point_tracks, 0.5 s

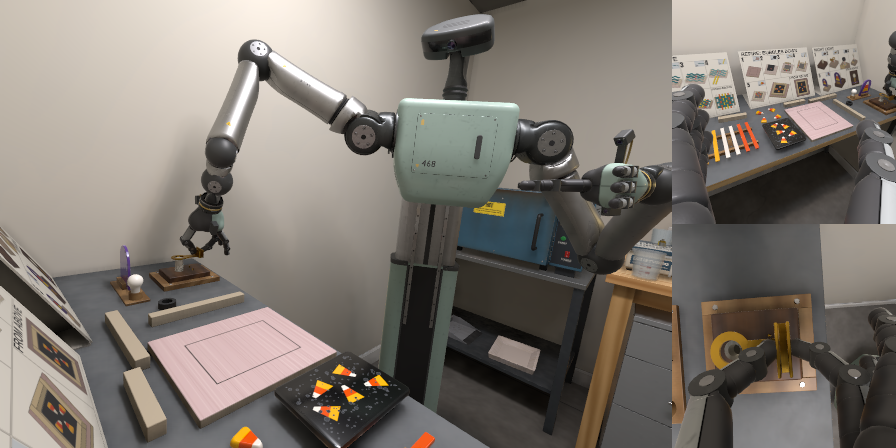R -399 73 900, -41 79 46, 70 -6 71, 7, tips 0 -13 144, 23 77 145, 0 11 145, -23 78 145. L 387 -63 517, -95 5 -32, -32 -14 94, 126, tips 0 76 145, 23 -74 147, 0 -74 147, -23 -74 147. Base. Camera 338, 8 -98 -17
0: (206.7, 215.1, 0.844)
1: (192.9, 248.6, 0.890)
2: (202.2, 247.6, 0.909)
3: (0.000, -0.013, 0.144)
4: (0.023, 0.077, 0.145)
5: (0.000, 0.011, 0.145)
6: (-0.023, 0.078, 0.145)
10: (614.8, 184.8, 0.555)
11: (527.8, 184.6, 0.585)
12: (619.4, 186.5, 0.448)
13: (0.000, 0.076, 0.145)
14: (0.023, -0.074, 0.147)
15: (0.000, -0.074, 0.147)
16: (-0.023, -0.074, 0.147)
base: (0.000, 0.000, 0.000)

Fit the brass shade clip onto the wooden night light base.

0: (206.5, 223.7, 0.848)
1: (194.0, 256.4, 0.897)
2: (201.0, 255.5, 0.911)
3: (0.000, 0.006, 0.135)
4: (0.023, 0.078, 0.145)
5: (0.000, -0.017, 0.129)
10: (614.7, 184.8, 0.555)
11: (527.7, 184.6, 0.585)
12: (619.3, 186.4, 0.448)
